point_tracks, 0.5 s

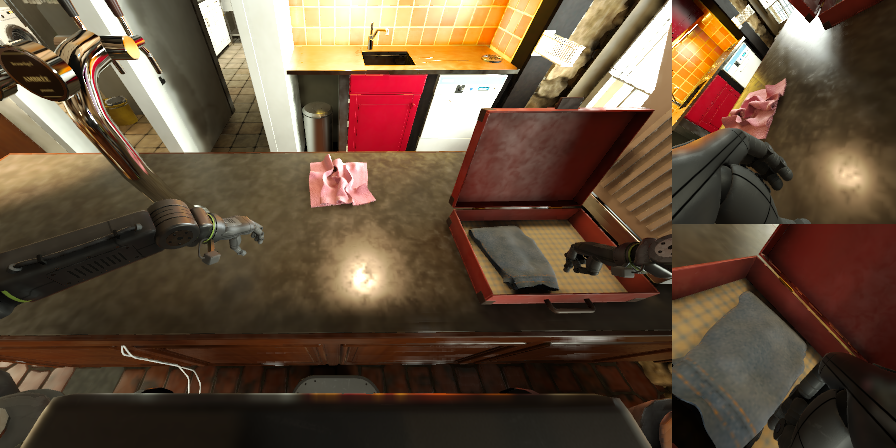R 609 118 588, 2 71 70, -8 -70 71, 0, tips 18 37 67, 15 38 104, 5 36 63, -8 34 56, -18 32 51. L -221 56 582, 0 62 79, -64 60 -47, 35, tips 13 -15 104, 18 -63 105, 3 -63 105, -11 -63 102, -23 -65 92. Base. Head 0 52. Camera 635, 0 -62 -79
0: (604.9, 237.5, 0.504)
1: (570.2, 271.2, 0.581)
2: (564.0, 264.8, 0.595)
3: (0.018, 0.037, 0.067)
4: (0.015, 0.038, 0.104)
5: (0.005, 0.036, 0.063)
6: (-0.008, 0.034, 0.056)
7: (-0.018, 0.032, 0.051)
10: (233.5, 214.9, 0.487)
11: (240.9, 251.8, 0.568)
12: (258.4, 237.9, 0.595)
13: (0.013, -0.015, 0.104)
14: (0.018, -0.063, 0.105)
15: (0.003, -0.063, 0.105)
16: (-0.011, -0.063, 0.102)
17: (-0.023, -0.065, 0.092)
base: (0.000, 0.000, 0.000)
head: (0.001, 0.906)

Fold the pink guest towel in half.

0: (621.2, 218.0, 0.455)
1: (577.9, 255.7, 0.537)
2: (571.7, 248.9, 0.550)
3: (0.018, 0.038, 0.067)
4: (0.014, 0.039, 0.105)
7: (-0.018, 0.033, 0.050)
10: (233.4, 214.8, 0.487)
11: (240.9, 251.7, 0.569)
12: (258.4, 237.9, 0.595)
17: (-0.023, -0.066, 0.092)
